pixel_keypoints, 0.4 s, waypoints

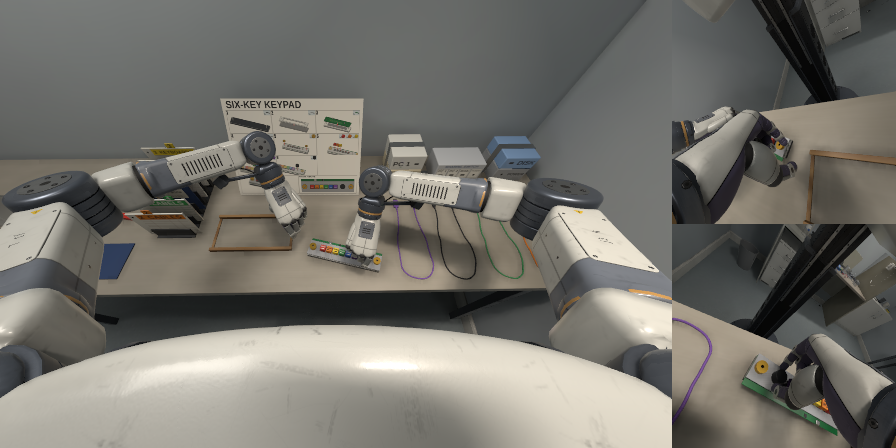R 83 92 633, 0 53 85, -25 82 -51, 13, tips 16 28 124, 16 66 125, 6 45 63, -10 43 56, -22 42 51. L -131 14 621, 0 53 85, -57 -69 44, 16, tips 15 -25 124, 15 -69 126, 7 -44 74, -10 -40 66, -22 -39 59. Base. Head 0 58. Camera 627, 0 -53 -85

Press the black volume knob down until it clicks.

R534514490529535496527555489t500498500i499502501m500498507r500496507l500498505 L443467500450501497454511503t500500500i500500500m499500500r500500500l501501500 B500500500 E500500
